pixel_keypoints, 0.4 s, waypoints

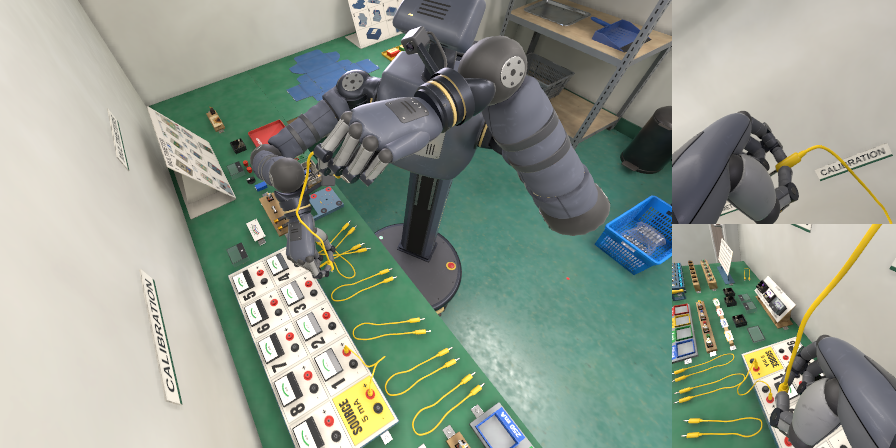R -11 95 724, 56 60 58, -28 79 -55, 0, tips 18 35 107, 19 57 109, 7 44 66, -10 40 59, -21 39 53. L -4 -57 410, -55 64 53, 66 -5 75, 0, tips 19 -36 105, 19 -56 107, 7 -45 63, -11 -43 56, -22 -42 51. Base. Camera 975, -9 -59 -81

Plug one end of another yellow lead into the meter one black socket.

R465536497498576495497585500t503522485i505479484m500501497r500502497l500501499 L562352493507465502496466503t502483491i505519484 B500500500
